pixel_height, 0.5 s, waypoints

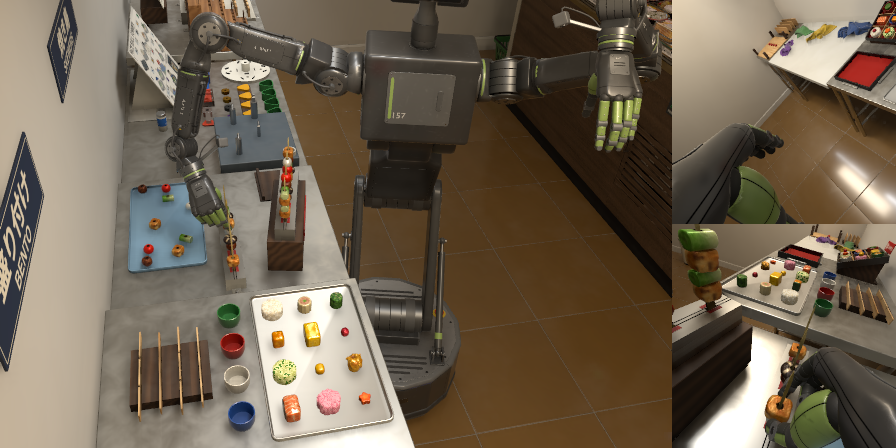R -247 1070 1322, 41 91 9, 21 0 -98, 14, tips 15 25 125, 15 65 126, 7 44 68, -10 41 60, -22 40 55. L 503 608 1060, 0 100 0, 5 0 100, 96, tips 15 12 123, 21 -106 124, 4 -106 125, -13 -107 122, -28 -104 102. Base. Camera 1161, 2 63 78, 100 -3 0

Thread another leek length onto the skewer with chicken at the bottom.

R211215107500509500525t500484500i500519500m500499504r500500502l500500502 L594127553 B500500500
